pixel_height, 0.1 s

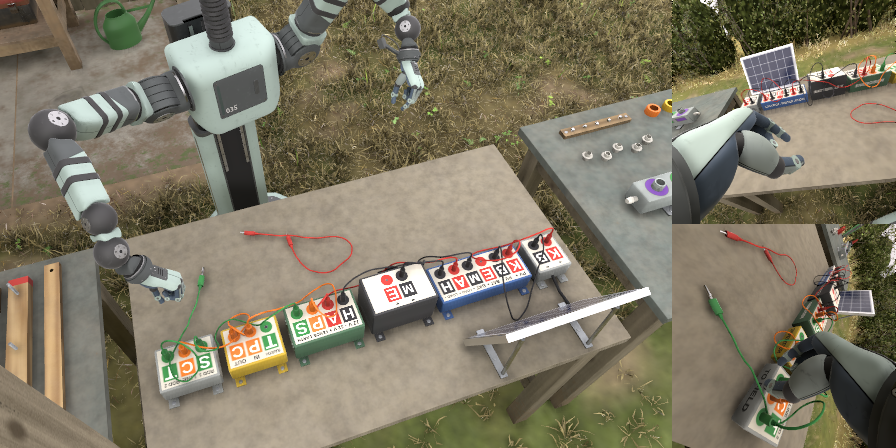R -392 1093 570, -9 97 -24, 97 14 20, 14, tips 13 20 104, 13 58 105, 6 37 62, -9 34 56. L 175 984 1124, -42 84 -35, -64 0 77, 14, tips 13 -21 104, 13 -58 105, 5 -37 62, -8 -34 56. Base. Camera 1238, 0 81 58, 100 0 0

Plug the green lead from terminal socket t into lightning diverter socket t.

R173291140519506501501i500500500m500500500r500500500 L398103254500500500501t500500500i500500500m500500500r500500500 B500500500
